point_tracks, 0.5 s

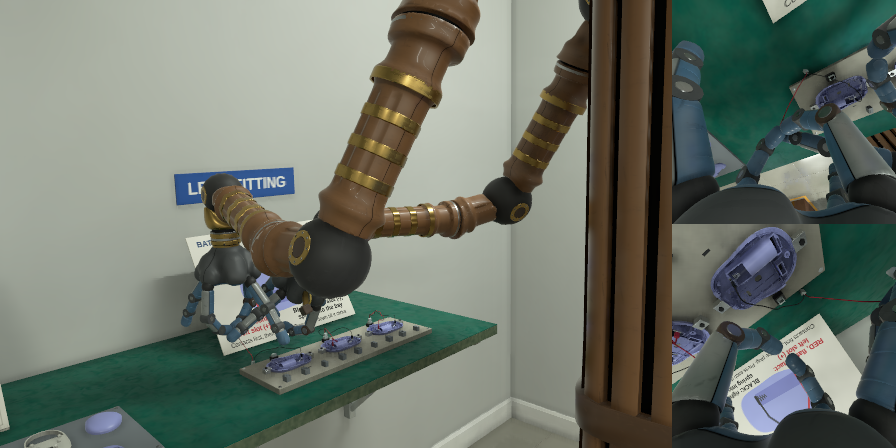R -129 224 1188, -43 78 45, -69 -61 40, 14, tips 0 -16 162, 153 0 151, 0 17 163, -146 0 157. L -212 220 1072, 4 99 13, 52 -13 85, 0, tips 0 7 163, 131 0 169, 1 -10 163, -131 0 169. Base. Camera 1302, -4 -99 -13
0: (299.4, 283.4, 1.134)
1: (282.8, 327.5, 1.181)
2: (273.3, 317.3, 1.195)
3: (0.000, -0.016, 0.162)
4: (0.153, 0.000, 0.151)
5: (0.000, 0.017, 0.163)
6: (-0.146, 0.000, 0.157)
10: (227.1, 273.5, 1.057)
11: (234.4, 329.7, 1.080)
12: (227.6, 332.7, 1.063)
13: (0.000, 0.007, 0.163)
14: (0.131, 0.000, 0.169)
15: (0.001, -0.010, 0.163)
16: (-0.131, 0.000, 0.169)
base: (0.000, 0.000, 0.000)

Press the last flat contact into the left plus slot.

0: (299.3, 283.1, 1.134)
1: (282.7, 327.3, 1.181)
2: (273.2, 317.1, 1.195)
3: (0.000, -0.016, 0.163)
4: (0.148, 0.002, 0.156)
6: (-0.146, 0.000, 0.158)
10: (227.3, 273.8, 1.057)
11: (234.5, 330.0, 1.080)
12: (227.8, 333.0, 1.063)
13: (0.000, 0.005, 0.162)
14: (0.132, 0.000, 0.169)
15: (0.000, -0.007, 0.161)
